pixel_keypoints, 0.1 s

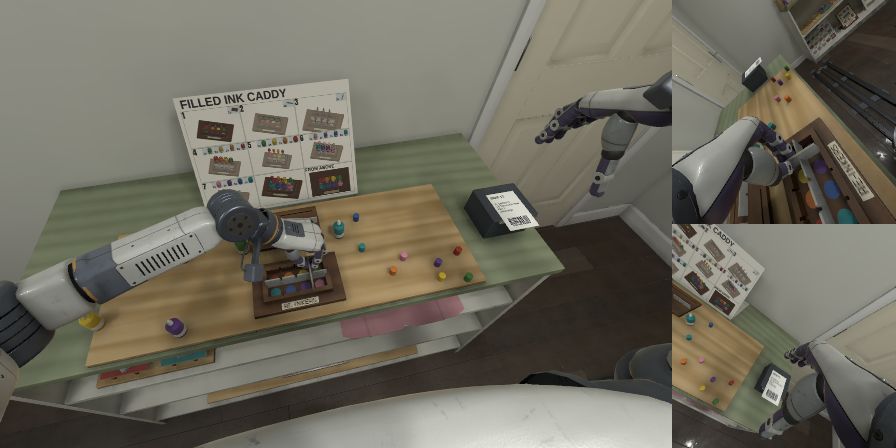R 349 -95 450, 0 60 80, -22 -78 59, 96, tips 15 -12 123, 21 106 124, 4 106 125, -13 107 122, -28 104 102. L -58 85 664, 4 57 82, -97 22 -10, 0, tips 16 -39 125, 25 -52 126, 7 -53 125, -10 -43 56, -22 -41 51. Base. Camera 1447, 0 -60 -80

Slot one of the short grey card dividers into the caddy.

L465516511t502490497i498505498m499505498r500500500l500500500
